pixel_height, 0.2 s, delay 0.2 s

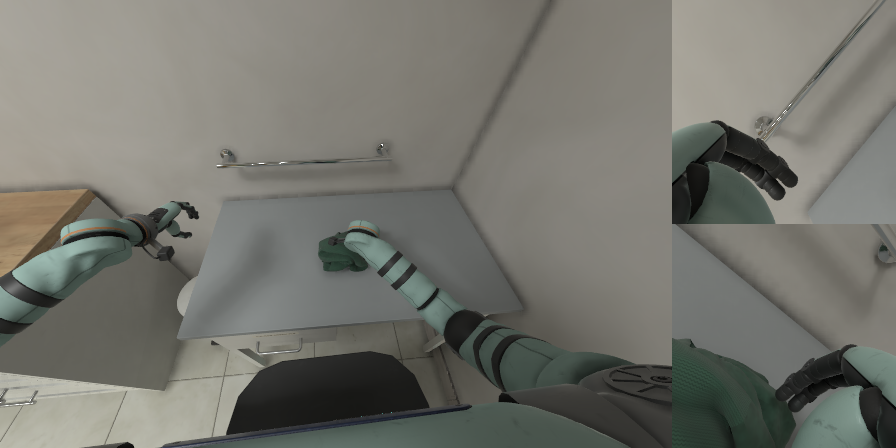R 85 603 432, 3 100 8, 28 -9 96, 55, tips 13 7 105, 18 73 106, 4 75 105. L -365 438 360, 3 94 34, -7 35 -94, 35, tips 13 -16 104, 18 -63 106, 3 -63 105. Base. Head -6 49. Camera 881, 0 77 64, 100 0 0

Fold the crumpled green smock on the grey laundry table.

R359242261500500500505t500496500i500501500m500500500 L190224444500500500499t500500500 B500500500 E501500
